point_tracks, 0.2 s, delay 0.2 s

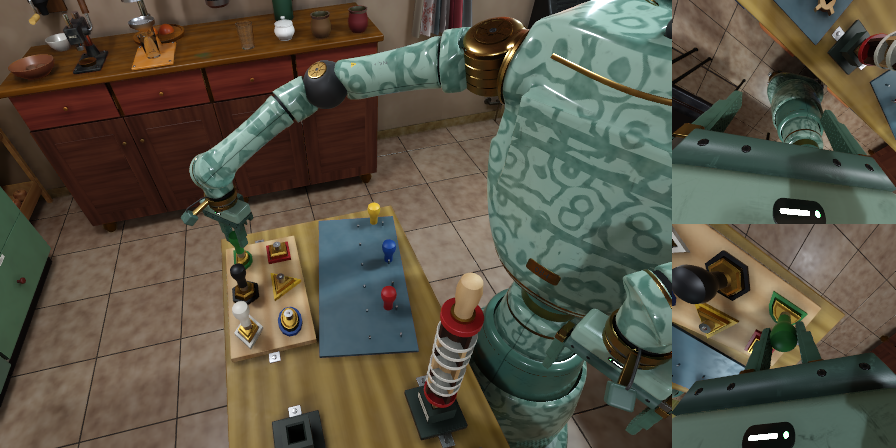R -241 36 990, 7 71 70, -86 -32 40, 32. L 358 233 574, 3 72 69, -63 -52 58, 110. Base. Camera 810, -6 -71 -70
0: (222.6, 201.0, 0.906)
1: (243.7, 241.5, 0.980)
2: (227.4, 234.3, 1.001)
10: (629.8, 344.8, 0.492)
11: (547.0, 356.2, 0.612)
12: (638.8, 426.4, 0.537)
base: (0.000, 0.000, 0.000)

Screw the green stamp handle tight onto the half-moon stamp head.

0: (222.5, 201.5, 0.907)
1: (234.8, 241.2, 0.985)
2: (235.7, 235.2, 0.999)
10: (629.7, 344.7, 0.492)
11: (546.9, 356.1, 0.612)
12: (638.6, 426.3, 0.537)
